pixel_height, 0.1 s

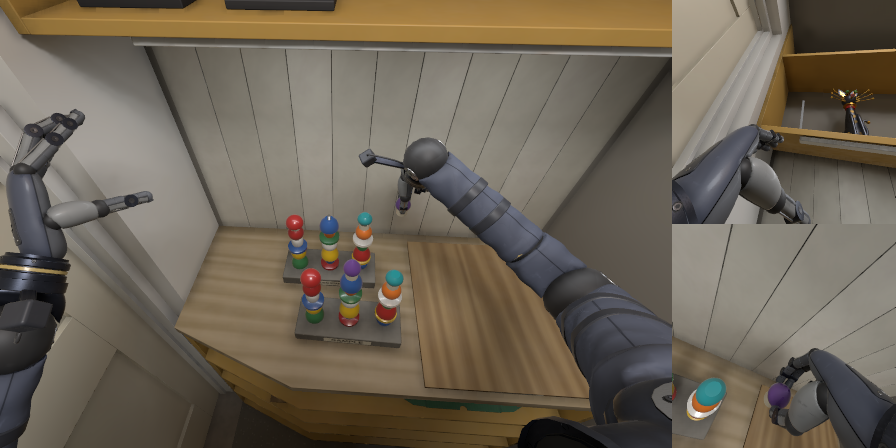R 163 500 535, 0 100 0, 24 0 97, 30, tips 15 23 124, 23 68 126, 6 67 125, -10 42 56, -22 42 51. L -293 234 327, 49 3 87, 48 82 -30, 96, tips 15 12 123, 21 -106 124, 4 -106 125, -13 -107 122, -28 -104 102. Camera 788, 0 73 68, 100 0 0

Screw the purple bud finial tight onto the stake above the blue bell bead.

R384197301500481500485t501512497i499494499m500494498r500499501l500500500 L108160554
